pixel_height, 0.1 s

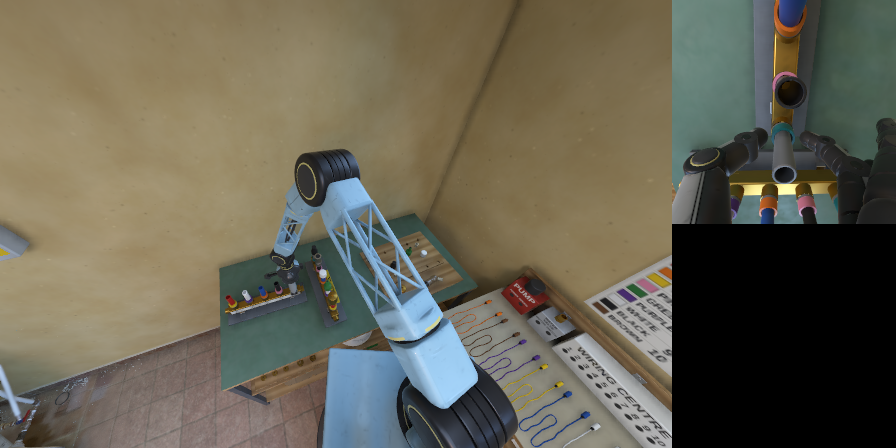R -209 986 525, -2 100 4, -32 -4 95, 42, tips 0 -34 176, 30 119 162, 0 32 178, -30 118 162. Base. Head 3 47. Camera 1103, 0 73 68, 100 0 0

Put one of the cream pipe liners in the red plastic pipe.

R291282129500500500501t500500500i500504496m500500500r500506495 B500500500
